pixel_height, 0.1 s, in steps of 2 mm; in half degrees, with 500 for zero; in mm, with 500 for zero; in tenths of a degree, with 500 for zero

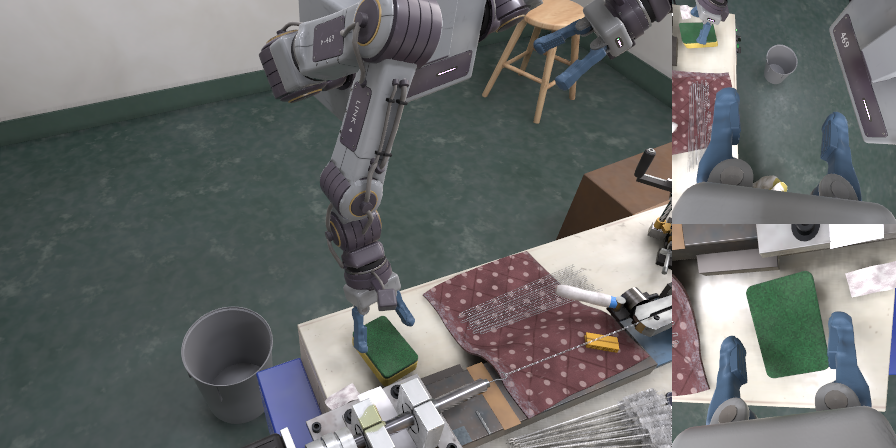R 70 704 456, 26 88 -41, -85 0 -53, 72. L 308 391 698, -76 65 -3, -12 -9 99, 72. Base. Camera 1512, 0 72 70, 100 0 0

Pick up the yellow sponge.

R384342390500500500500 L553061561
